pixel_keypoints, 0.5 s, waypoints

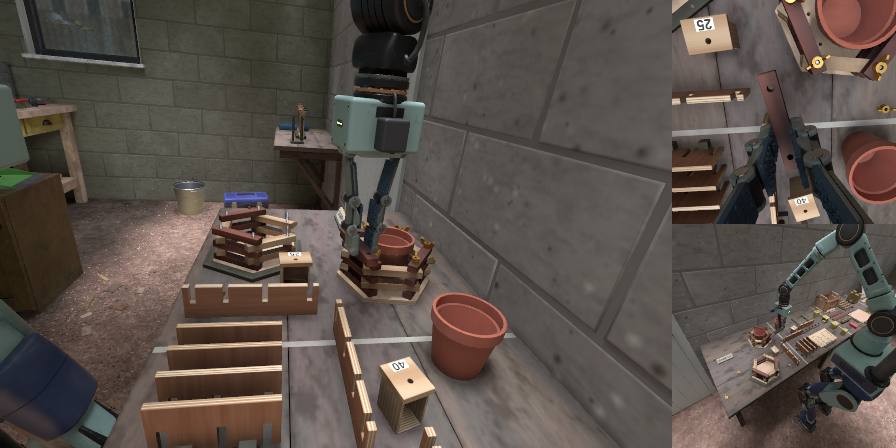R 36 20 460, -8 92 38, 94 -6 35, 16. Base. Camera 334, 8 -92 -38

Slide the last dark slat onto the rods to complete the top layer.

R462358813450457795466457778 B500500500
